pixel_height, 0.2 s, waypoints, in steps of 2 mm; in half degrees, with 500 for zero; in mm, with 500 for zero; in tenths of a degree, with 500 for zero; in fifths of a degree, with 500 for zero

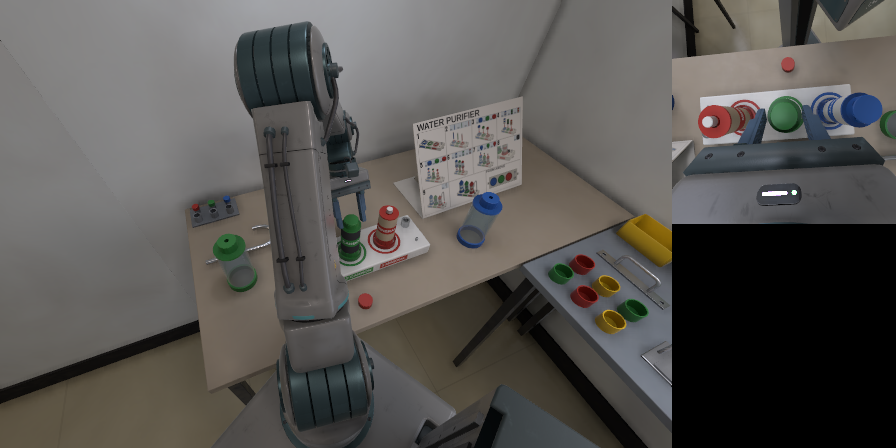R 38 583 520, 18 88 -44, -93 0 -38, 52. Base. Head -52 49. Camera 1609, 0 75 66, 100 0 0

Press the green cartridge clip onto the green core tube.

R350219514500500500507 E500500
